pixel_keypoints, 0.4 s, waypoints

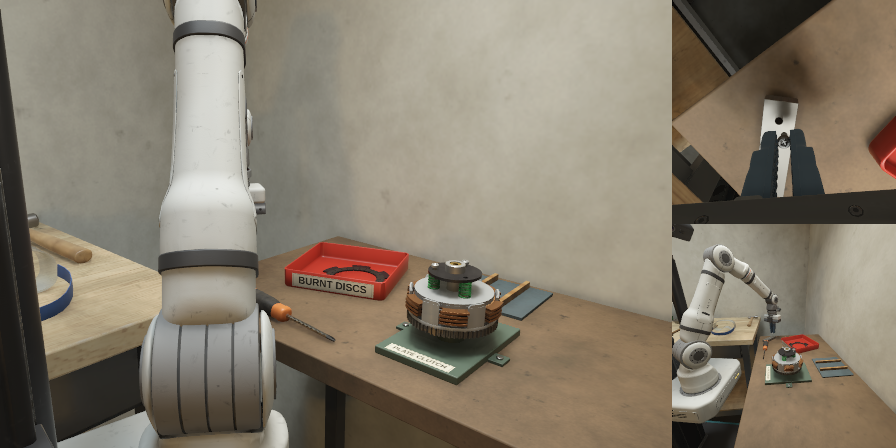R -185 51 1032, -2 96 26, 95 -6 32, 9. Camera 384, 2 -96 -26

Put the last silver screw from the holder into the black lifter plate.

R464408394459519398470518396
